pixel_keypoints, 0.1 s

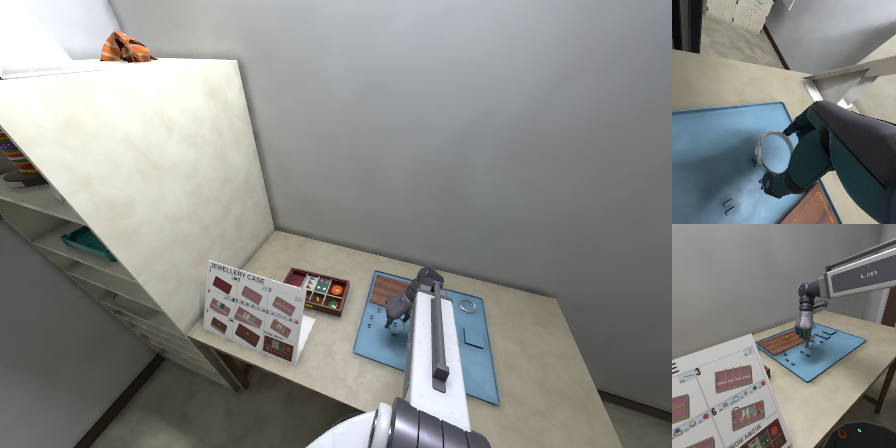R 227 378 874, 3 77 63, -95 22 -21, 37, tips 15 6 122, 15 84 123, 7 32 70, -8 29 65, -17 31 57. Base. Camera 934, 0 -78 -63

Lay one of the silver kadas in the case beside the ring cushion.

R547609527548632524539637527t501516499i501488500m500500500r499500499l500500501 B500500500
